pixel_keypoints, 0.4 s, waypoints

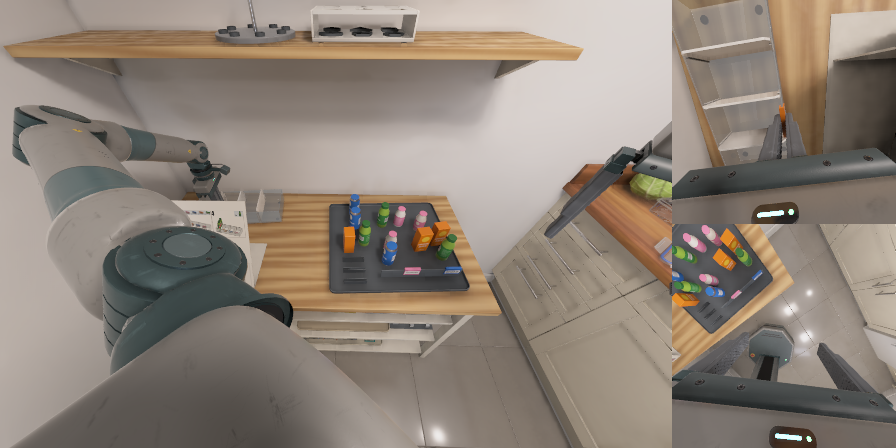R 390 43 315, 0 68 73, 71 52 -48, 128. L -462 -56 912, 0 69 73, 8 73 -68, 8. Base. Head 45 47. Camera 716, 0 -68 -73

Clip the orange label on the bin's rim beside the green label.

R870442499713503500849596500 L377450518388486521388482512 B500500500 E499500
